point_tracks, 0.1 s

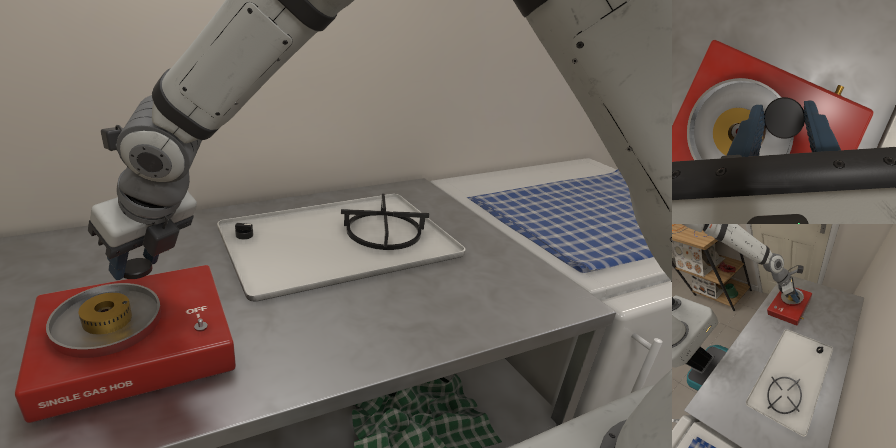R -267 50 641, -41 61 68, 63 -35 70, 39. Camera 464, 3 -88 -47
0: (146.8, 202.7, 0.560)
1: (112.5, 269.6, 0.621)
2: (153.1, 251.7, 0.662)

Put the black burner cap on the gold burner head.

0: (118.5, 220.0, 0.527)
1: (87.6, 288.3, 0.589)
2: (123.8, 270.9, 0.624)
